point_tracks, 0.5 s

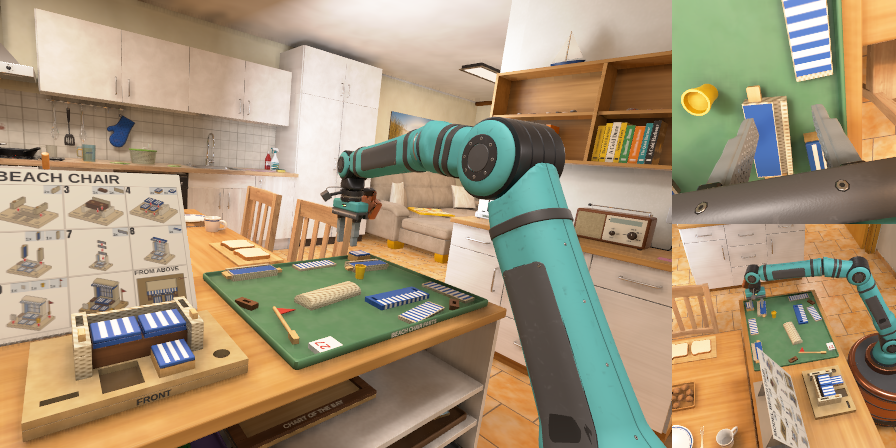R 33 49 1090, -10 98 17, -63 -19 75, 51. Base. Camera 1136, 9 -98 -18
0: (349.8, 199.8, 1.069)
1: (353.6, 241.8, 1.063)
2: (338.2, 236.4, 1.117)
base: (0.000, 0.000, 0.000)

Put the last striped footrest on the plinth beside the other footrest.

0: (362.5, 206.8, 1.149)
1: (366.2, 245.9, 1.144)
2: (351.3, 240.6, 1.197)
